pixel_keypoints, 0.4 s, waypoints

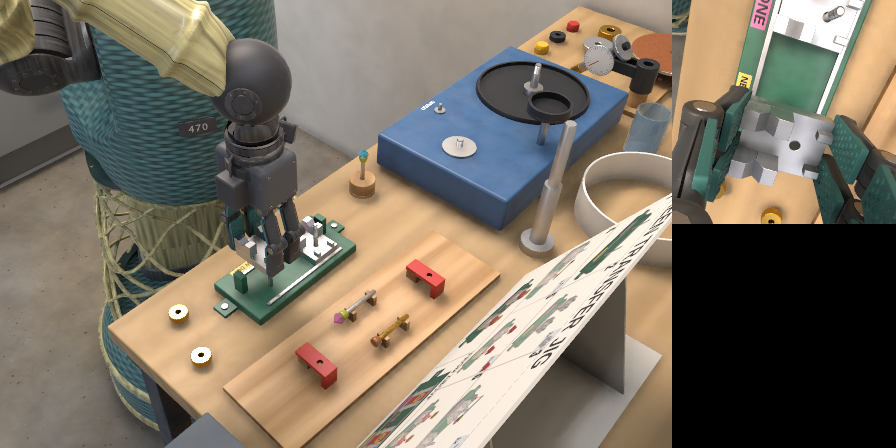R -90 23 867, -1 73 69, 74 46 -48, 55. Camera 697, 1 -73 -68

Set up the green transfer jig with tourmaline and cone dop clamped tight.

R421425509410518505446553511
